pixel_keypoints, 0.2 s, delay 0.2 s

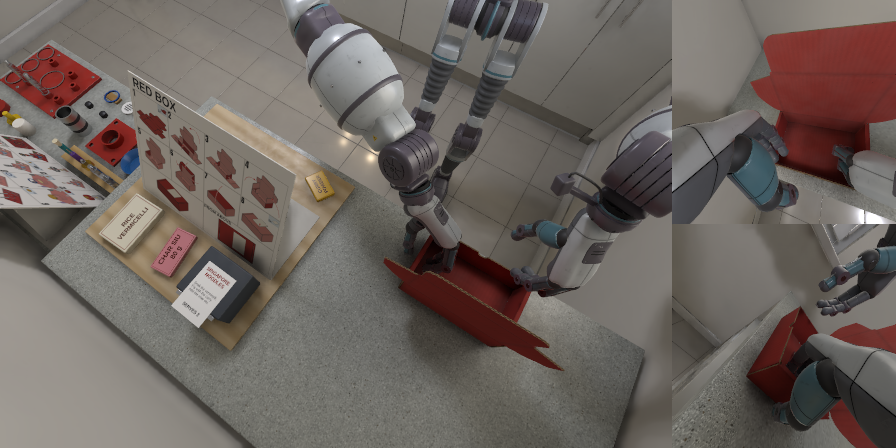R 190 71 757, -20 63 75, 81 54 -23, 32, tips 21 32 153, 29 84 155, 6 85 155. L 351 57 633, -17 1 99, -8 -100 -1, 50, tips 21 -23 153, 30 -93 154, 6 -93 155. Base. Camera 1620, -2 -37 -93

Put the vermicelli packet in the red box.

R608490484t500500501i500500500m500501500 L738553501t500500500i500500500m500500500
